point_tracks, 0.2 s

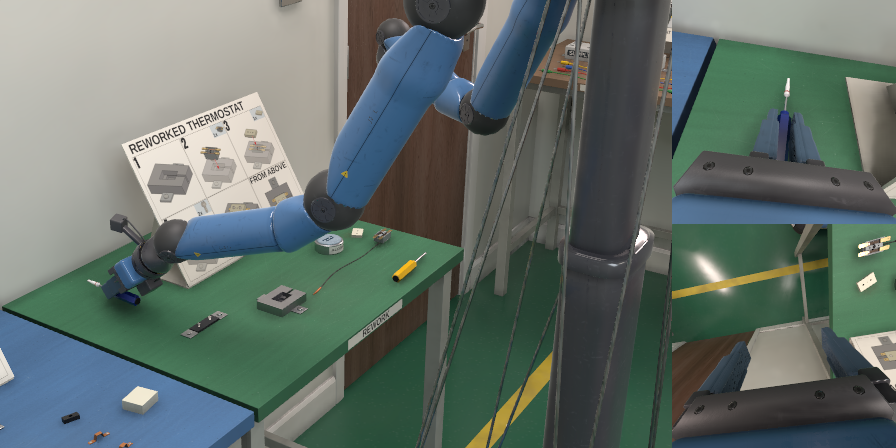R 124 -201 2294, 0 91 41, -55 34 -76, 94. L -411 118 1903, -61 40 68, 61 -32 73, 19. Base. Camera 916, 1 -91 -41
0: (391.5, 81.3, 2.246)
1: (402.8, 126.5, 2.338)
2: (376.9, 140.2, 2.251)
10: (145.5, 262.6, 1.821)
11: (122.1, 282.7, 1.917)
12: (106.2, 290.2, 1.889)
base: (0.000, 0.000, 0.000)

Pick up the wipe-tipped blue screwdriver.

0: (391.7, 81.2, 2.245)
1: (402.9, 126.4, 2.338)
2: (377.0, 140.1, 2.251)
10: (151.6, 248.6, 1.807)
11: (124.7, 271.4, 1.897)
12: (115.6, 274.9, 1.882)
